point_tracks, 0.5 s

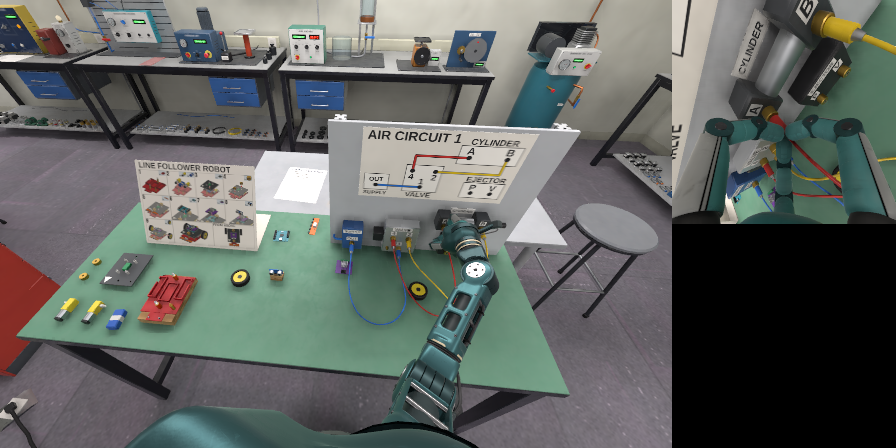R 331 34 808, 7 -6 100, -7 100 7, 6, tips 0 -9 135, 10 6 136, -12 7 136. Base. Head 41 46. Camera 772, 0 -70 -72
0: (461.2, 239.1, 0.688)
1: (445.8, 229.9, 0.807)
2: (445.0, 238.5, 0.809)
3: (0.000, -0.009, 0.135)
4: (0.010, 0.006, 0.136)
5: (-0.012, 0.007, 0.136)
base: (0.000, 0.000, 0.000)
head: (0.709, 0.800)

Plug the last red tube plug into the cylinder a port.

0: (460.3, 235.3, 0.696)
1: (444.9, 227.8, 0.815)
2: (444.3, 234.4, 0.816)
3: (0.000, -0.006, 0.133)
4: (0.002, 0.002, 0.130)
5: (-0.003, 0.002, 0.130)
base: (0.000, 0.000, 0.001)
